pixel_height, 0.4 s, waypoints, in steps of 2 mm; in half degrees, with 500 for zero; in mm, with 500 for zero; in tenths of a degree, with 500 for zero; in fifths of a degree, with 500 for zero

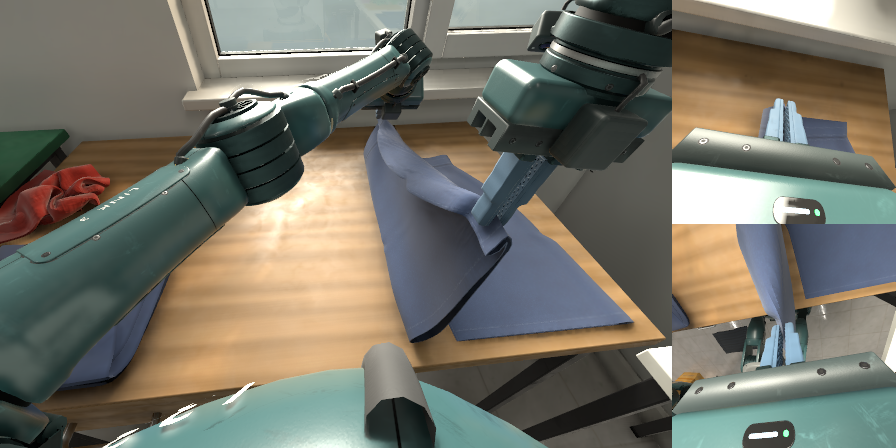R 150 191 203, -15 99 -2, 98 15 9, 6. L 103 292 629, -1 72 69, 100 0 2, 5. Base. Head 9 46. Camera 1194, 0 72 70, 100 0 0

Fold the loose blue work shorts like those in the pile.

R492210501500500500501 L381111451500500500495 B500500500 E499500
